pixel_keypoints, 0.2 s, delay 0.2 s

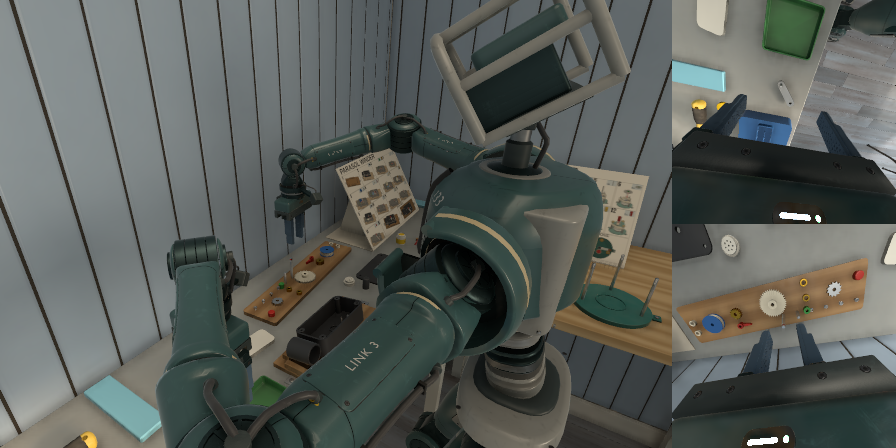R -113 34 1066, -1 91 42, -47 37 -80, 35. L -177 236 584, -1 90 43, 85 23 -48, 99. Base. Camera 1494, 1 -90 -43

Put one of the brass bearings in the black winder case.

R444496488451550485441562491 L372637500411758500356708500
